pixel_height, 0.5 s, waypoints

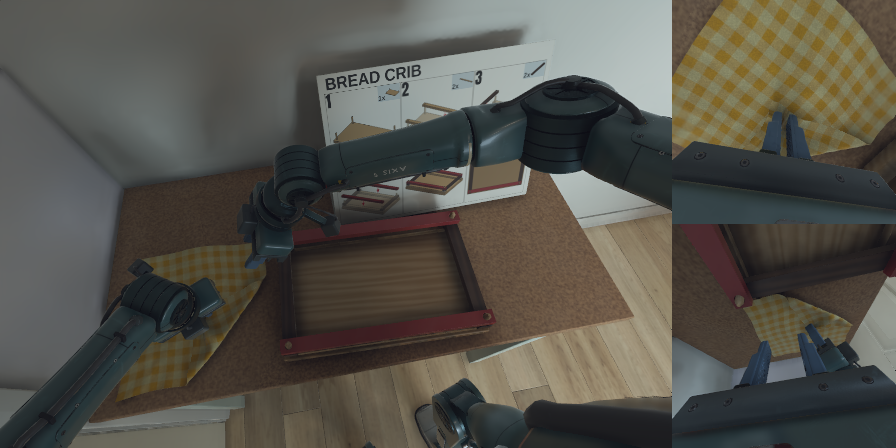R -159 522 239, -49 87 -8, 17 0 -99, 38. L -268 624 157, -12 98 17, 82 0 57, 9. Base. Camera 639, -3 88 48, 100 3 0

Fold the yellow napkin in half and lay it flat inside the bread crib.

R251249117 L200313014499500499495 B500500500
